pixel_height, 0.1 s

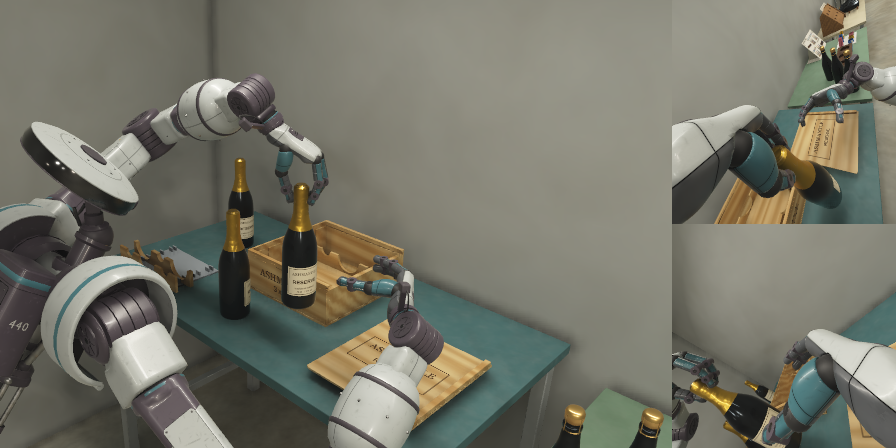R 89 650 1293, -76 0 64, 64 0 76, 108, tips 21 -6 153, 30 122 155, 6 123 154. L -61 515 1412, 1 100 1, -100 1 3, 23, tips 22 -36 153, 31 -83 155, 6 -75 153. Base. Camera 930, 2 38 92, 100 -4 0

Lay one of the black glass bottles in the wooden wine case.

R352268280500500500501t500500500i500501499m500500500 L301186436499518501486t504476492i498522493m500502499 B500500500
